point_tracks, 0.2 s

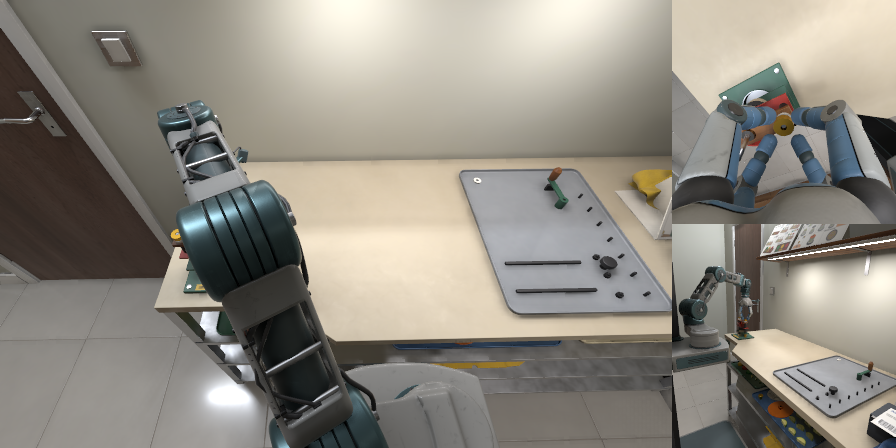R -232 10 709, 0 62 78, 34 73 -58, 34, tips 0 -27 157, 26 0 157, 0 27 157, -26 0 157. Base. Head -3 52. Camera 734, 0 -62 -78
0: (214.3, 189.5, 0.615)
1: (228.4, 218.8, 0.725)
2: (232.1, 237.0, 0.693)
3: (0.000, -0.027, 0.157)
4: (0.026, 0.000, 0.157)
5: (0.000, 0.027, 0.157)
6: (-0.026, 0.000, 0.157)
base: (0.000, 0.000, 0.000)
head: (-0.050, 0.899)

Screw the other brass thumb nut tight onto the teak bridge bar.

0: (214.4, 189.9, 0.616)
1: (228.5, 219.2, 0.726)
2: (232.1, 237.3, 0.694)
4: (0.025, 0.000, 0.157)
5: (0.000, 0.026, 0.157)
head: (-0.049, 0.900)
